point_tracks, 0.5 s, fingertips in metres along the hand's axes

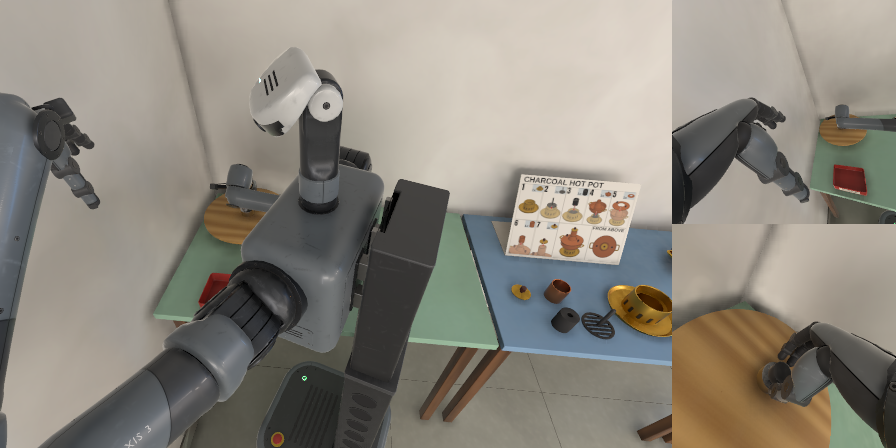R -338 -77 1271, -6 73 68, -7 -68 73, 39, tips 17 19 124, 26 75 125, 6 75 125, -13 40 66. L -369 -78 493, 7 48 87, 49 74 -45, 96, tips 17 13 122, 29 -106 123, 6 -107 125, -18 -107 121. Base. Camera 1678, 5 -73 -68
0: (240.8, 176.1, 1.189)
1: (244.1, 207.5, 1.249)
2: (246.0, 197.5, 1.292)
3 thumb: (0.017, 0.019, 0.124)
4 index: (0.026, 0.075, 0.125)
5 middle: (0.006, 0.075, 0.125)
6 ring: (-0.013, 0.040, 0.066)
10: (7.8, 104.7, 0.389)
11: (89.1, 197.9, 0.467)
12: (76.8, 144.2, 0.519)
13 thumb: (0.017, 0.013, 0.122)
14 index: (0.029, -0.106, 0.123)
15 middle: (0.006, -0.107, 0.125)
16 ring: (-0.018, -0.107, 0.121)
base: (0.000, 0.000, 0.000)

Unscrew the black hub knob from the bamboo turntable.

0: (240.2, 176.5, 1.187)
1: (240.6, 207.5, 1.249)
2: (248.9, 198.2, 1.290)
4 index: (0.027, 0.076, 0.125)
5 middle: (0.006, 0.074, 0.125)
6 ring: (-0.013, 0.041, 0.066)
10: (7.5, 104.8, 0.389)
11: (89.0, 197.8, 0.467)
12: (76.7, 144.2, 0.520)
